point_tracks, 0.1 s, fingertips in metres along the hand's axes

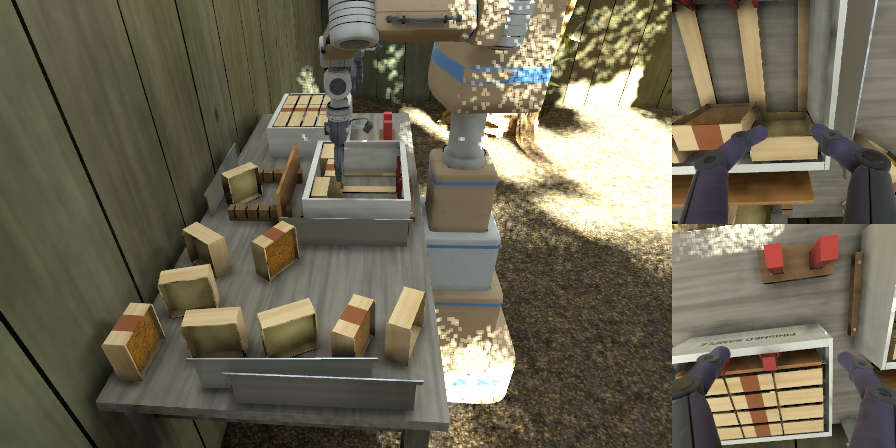R 73 -489 1520, 4 81 58, -25 57 -78, 111, tips 0 -64 146, 0 64 146. L 11 -147 1165, 3 81 58, -8 58 -81, 43, tips 0 36 146, 0 -24 147. Base. Camera 728, -4 -81 -58
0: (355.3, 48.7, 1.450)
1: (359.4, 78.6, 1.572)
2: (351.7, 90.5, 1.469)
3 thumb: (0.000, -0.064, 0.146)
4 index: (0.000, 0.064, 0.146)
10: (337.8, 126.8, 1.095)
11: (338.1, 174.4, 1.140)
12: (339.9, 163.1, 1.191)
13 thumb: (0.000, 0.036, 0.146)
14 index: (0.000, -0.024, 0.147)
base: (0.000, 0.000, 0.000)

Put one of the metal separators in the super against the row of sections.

0: (355.3, 48.6, 1.450)
1: (359.4, 78.5, 1.571)
2: (351.7, 90.4, 1.469)
3 thumb: (0.000, -0.064, 0.147)
10: (338.5, 131.2, 1.073)
11: (339.2, 177.7, 1.125)
12: (340.4, 169.7, 1.160)
13 thumb: (0.000, 0.023, 0.146)
14 index: (0.000, -0.015, 0.147)
